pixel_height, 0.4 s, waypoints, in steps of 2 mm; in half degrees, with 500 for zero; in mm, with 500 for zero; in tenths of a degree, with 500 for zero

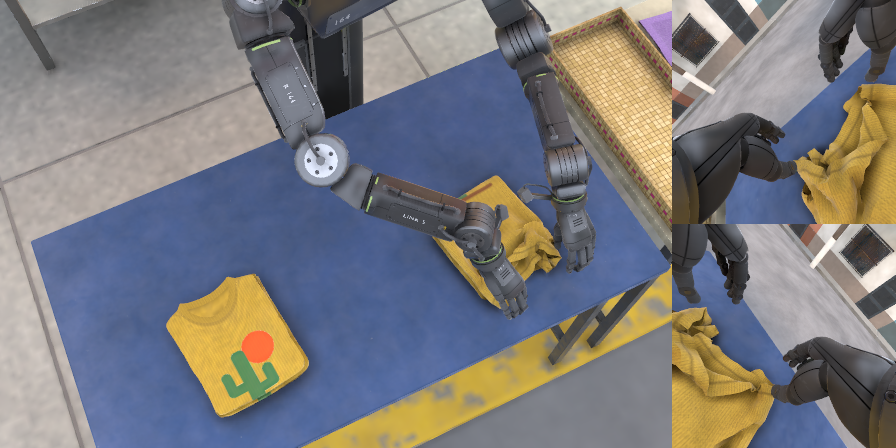R 267 1427 549, -3 100 7, 70 7 -72, 41, tips 13 32 105, 18 85 105, 4 85 106, -11 86 102, -23 85 88. L 388 1423 633, -4 100 5, -40 -6 91, 41, tips 13 -32 105, 18 -85 105, 3 -85 106, -11 -86 102, -23 -84 88. Base. Camera 2268, -4 90 44, 100 4 0

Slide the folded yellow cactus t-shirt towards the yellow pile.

R498297399502500502500t500500500i500499500m500500500r500500500l500500500 L553258400503497501499t500500500i500500500m500500500r500500500l500499500 B500500500
